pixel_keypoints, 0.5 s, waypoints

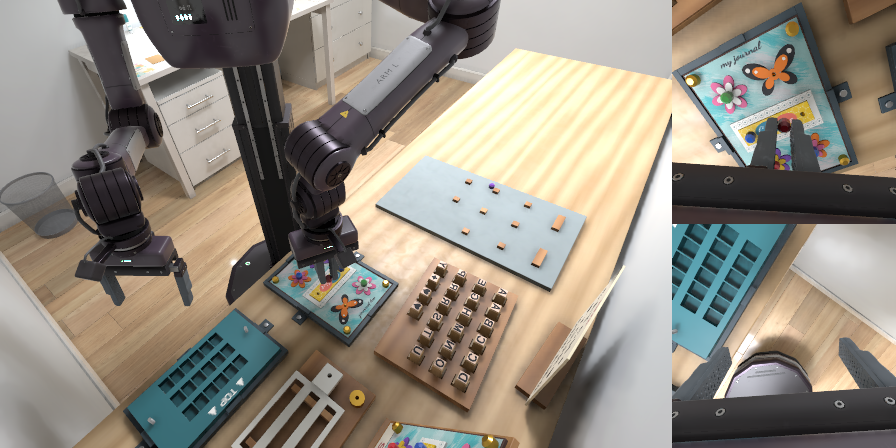R -319 128 646, 0 81 59, -100 -1 0, 110. L -16 96 706, 5 69 72, -93 29 -21, 13. Base. Camera 646, -5 -69 -72

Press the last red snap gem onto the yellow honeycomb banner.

R294529498354608500280607500 L474531527475593526485589522 B500500500
